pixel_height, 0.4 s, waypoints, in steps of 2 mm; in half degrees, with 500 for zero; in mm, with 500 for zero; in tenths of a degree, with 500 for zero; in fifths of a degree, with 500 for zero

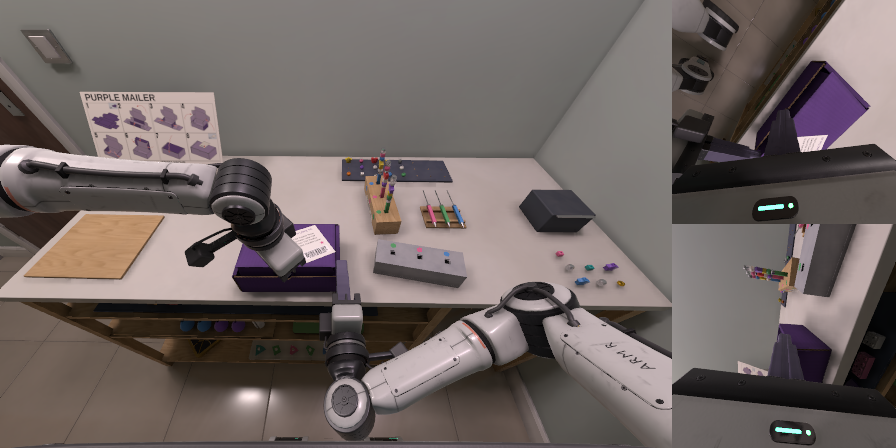R 12 459 286, -3 19 98, -2 98 -19, 0. L -109 438 260, 0 99 17, -71 -12 69, 0. Base. Head 0 48. Camera 1326, 0 74 67, 100 0 0

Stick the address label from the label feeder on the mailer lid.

R341268429497500499501 L282268447500500500500 B500500500 E499500
